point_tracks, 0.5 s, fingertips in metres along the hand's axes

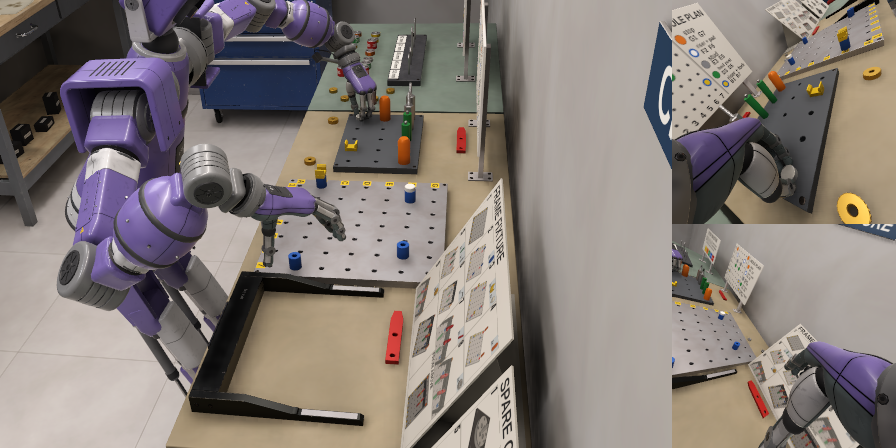R -57 31 1192, 21 77 60, 87 -42 24, 96, tips 15 -12 123, 21 106 124, 4 106 125, -13 107 122. L 70 -314 2114, 6 83 55, -59 -42 69, 16, tips 15 -30 124, 24 -62 126, 6 -61 125, -10 -40 63. Base. Camera 924, -6 -83 -55
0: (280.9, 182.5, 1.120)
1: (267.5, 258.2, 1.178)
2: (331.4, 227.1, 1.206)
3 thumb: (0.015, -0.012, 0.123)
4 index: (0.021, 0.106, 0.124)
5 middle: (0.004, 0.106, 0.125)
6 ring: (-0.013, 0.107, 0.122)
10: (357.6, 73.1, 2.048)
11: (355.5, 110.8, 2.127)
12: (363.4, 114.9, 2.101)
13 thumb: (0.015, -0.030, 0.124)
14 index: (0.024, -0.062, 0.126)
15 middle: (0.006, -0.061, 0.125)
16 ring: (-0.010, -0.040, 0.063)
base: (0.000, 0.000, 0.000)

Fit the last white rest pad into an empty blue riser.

0: (280.9, 182.3, 1.120)
1: (267.6, 258.0, 1.178)
2: (331.4, 226.9, 1.206)
10: (357.6, 62.7, 2.017)
11: (357.0, 102.1, 2.091)
12: (361.8, 104.5, 2.076)
13 thumb: (0.016, -0.044, 0.120)
14 index: (0.023, -0.054, 0.123)
15 middle: (0.006, -0.055, 0.123)
16 ring: (-0.010, -0.041, 0.058)
